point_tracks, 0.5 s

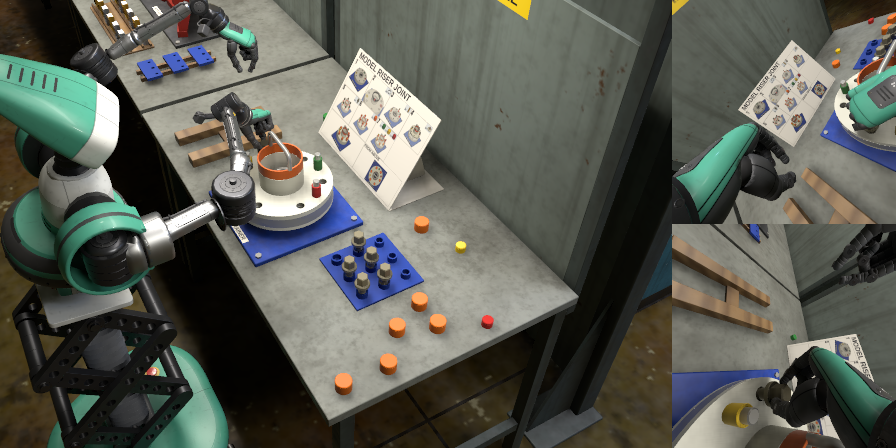R -207 -225 2002, 32 71 63, 18 -69 70, 10, tips 16 29 124, 15 65 125, 6 45 63, -10 43 56, -22 42 51. L -257 -441 2033, 1 71 70, -100 3 -2, 5, tips 15 -33 124, 15 -61 125, 7 -43 74, -10 -40 66, -22 -39 60. Base. Camera 2220, -1 -72 -70
0: (243.5, 107.3, 1.927)
1: (259.2, 145.7, 1.991)
2: (262.0, 139.0, 2.012)
3: (0.016, 0.029, 0.124)
4: (0.015, 0.065, 0.125)
5: (0.006, 0.045, 0.063)
6: (-0.010, 0.043, 0.056)
7: (-0.022, 0.042, 0.051)
10: (239.8, 28.9, 1.949)
11: (239.7, 67.2, 2.033)
12: (248.4, 67.0, 2.033)
13: (0.015, -0.033, 0.124)
14: (0.015, -0.061, 0.125)
15: (0.007, -0.043, 0.074)
16: (-0.010, -0.040, 0.066)
17: (-0.022, -0.039, 0.060)
base: (0.000, 0.000, 0.000)

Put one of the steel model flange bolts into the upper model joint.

0: (242.7, 110.9, 1.936)
1: (258.8, 147.8, 2.004)
2: (260.6, 143.4, 2.018)
3: (0.017, 0.045, 0.120)
4: (0.018, 0.049, 0.120)
6: (-0.010, 0.042, 0.057)
7: (-0.022, 0.042, 0.050)
10: (239.7, 28.9, 1.948)
11: (239.5, 67.2, 2.033)
12: (248.4, 67.0, 2.033)
13: (0.014, -0.032, 0.124)
14: (0.015, -0.062, 0.126)
17: (-0.021, -0.039, 0.059)
